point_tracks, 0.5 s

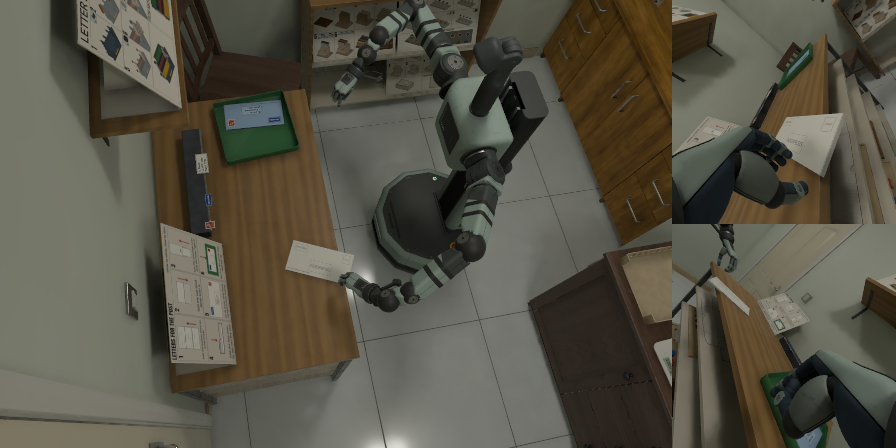R 12 -445 1940, -30 59 75, -58 51 -63, 0, tips 18 37 67, 14 40 105, 5 36 62, -8 33 55. L 50 201 1761, -26 23 94, 74 67 4, 32, tips 12 -17 105, 18 -61 106, 4 -61 105, -10 -62 102. Base. Camera 2589, 7 -37 -93
0: (348.4, 77.0, 1.851)
1: (339.7, 102.0, 1.947)
2: (336.6, 103.9, 1.934)
3: (0.018, 0.037, 0.067)
4: (0.014, 0.040, 0.105)
5: (0.005, 0.036, 0.062)
6: (-0.008, 0.033, 0.055)
10: (360.9, 278.0, 1.648)
11: (355.6, 287.9, 1.762)
12: (344.3, 277.7, 1.760)
13: (0.012, -0.017, 0.105)
14: (0.018, -0.061, 0.106)
15: (0.004, -0.061, 0.105)
16: (-0.010, -0.062, 0.102)
base: (0.000, 0.000, 0.000)

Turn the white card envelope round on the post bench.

0: (348.1, 77.9, 1.849)
1: (339.5, 102.8, 1.946)
2: (336.3, 104.7, 1.933)
3: (0.018, 0.037, 0.068)
4: (0.014, 0.040, 0.104)
5: (0.005, 0.037, 0.063)
6: (-0.008, 0.033, 0.056)
10: (360.6, 279.3, 1.649)
11: (355.4, 289.0, 1.763)
12: (344.0, 278.7, 1.761)
13: (0.013, -0.017, 0.105)
14: (0.018, -0.061, 0.105)
base: (0.035, 0.091, 0.000)
